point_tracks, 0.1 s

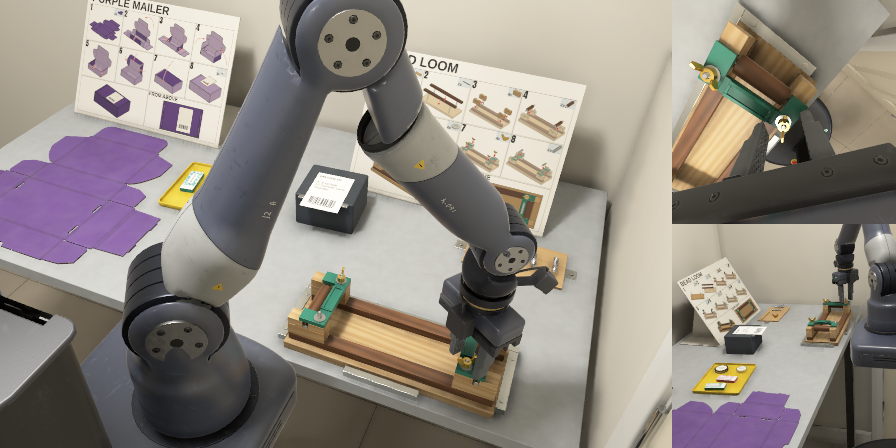R 188 189 868, -2 77 64, 52 56 -65, 39. Base. Camera 789, 2 -77 -64
0: (482.9, 298.0, 0.791)
1: (454.3, 342.2, 0.887)
2: (481.8, 371.3, 0.848)
base: (0.000, 0.000, 0.000)

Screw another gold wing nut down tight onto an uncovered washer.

0: (482.4, 297.9, 0.792)
1: (447.8, 348.0, 0.879)
2: (487.3, 365.2, 0.857)
